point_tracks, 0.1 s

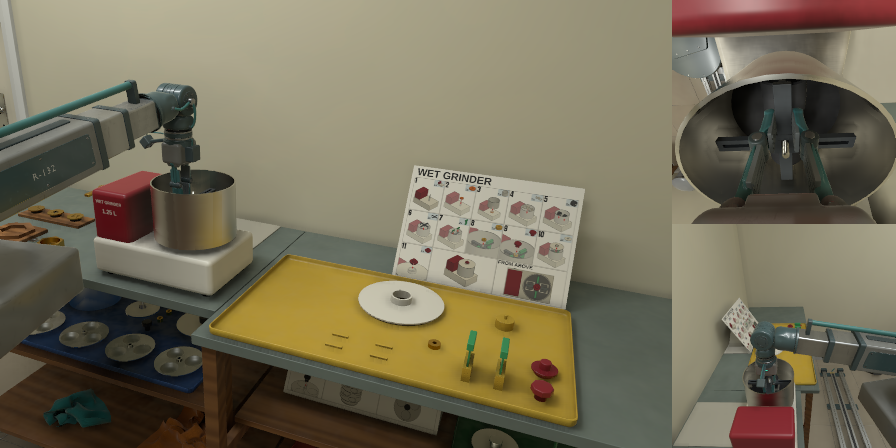R -370 -69 1334, -5 93 37, 34 -33 88, 17. Base. Camera 654, 5 -93 -37
0: (178.1, 145.4, 1.290)
1: (176.4, 196.6, 1.318)
2: (185.4, 192.2, 1.350)
base: (0.000, 0.000, 0.000)

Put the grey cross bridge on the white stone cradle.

0: (178.1, 146.7, 1.291)
1: (178.6, 196.8, 1.327)
2: (183.4, 194.3, 1.344)
